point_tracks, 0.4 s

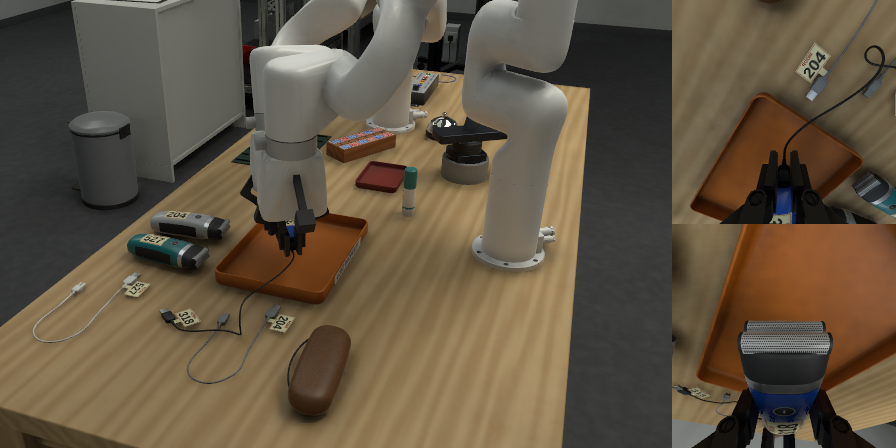R -84 -8 1176, 7 99 15, 97 -10 23, 46. L -69 22 1096, -2 86 50, -97 11 -24, 12. Camera 632, 2 -88 -47
0: (279.0, 146.4, 1.158)
1: (265.4, 220.2, 1.168)
2: (304.2, 216.2, 1.183)
10: (290.3, 167.7, 1.036)
11: (280.9, 238.3, 1.092)
12: (301.0, 235.9, 1.100)

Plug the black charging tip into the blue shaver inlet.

0: (278.5, 150.3, 1.162)
1: (267.7, 223.5, 1.173)
2: (300.9, 220.0, 1.186)
10: (290.7, 171.5, 1.038)
11: (285.0, 241.3, 1.096)
12: (297.5, 239.8, 1.101)
